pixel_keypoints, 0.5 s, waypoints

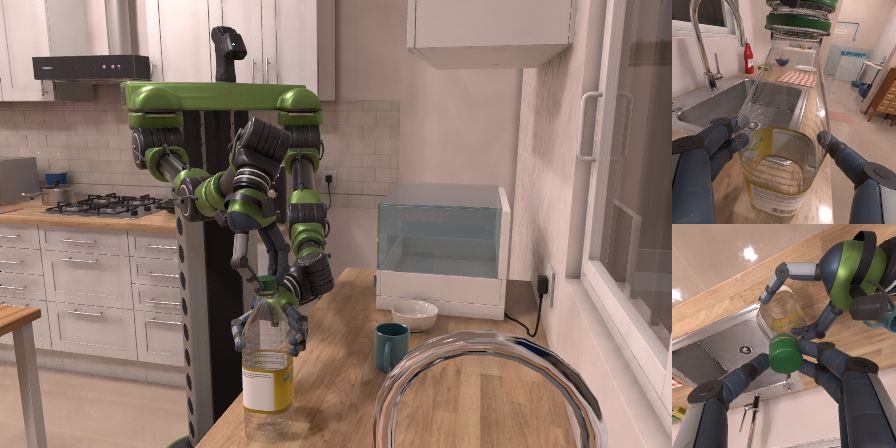R -117 92 913, 20 98 9, 53 -18 83, 28, tips 0 -22 144, 12 24 146, -12 21 146. L -117 204 939, -1 45 -89, -100 0 1, 73, tips 0 45 145, 12 -45 146, -12 -46 146. Camera 558, 0 -98 -21

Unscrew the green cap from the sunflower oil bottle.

R409477469431582501426574491t500512497i500486496m500491497 L438616500408678500454678500t500471494i500525497m500525497
